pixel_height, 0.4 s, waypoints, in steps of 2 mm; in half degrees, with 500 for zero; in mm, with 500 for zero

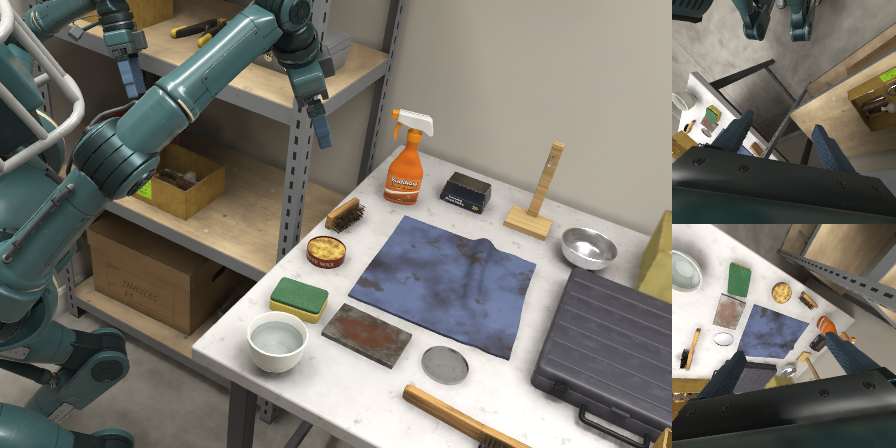R 31 466 937, 31 90 30, -28 -21 94, 110. L -338 621 1266, 31 90 -29, -6 33 94, 82. Camera 1633, 8 58 81, 99 -14 0

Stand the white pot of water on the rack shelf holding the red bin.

R320111588502500497500 L146131470482520477492
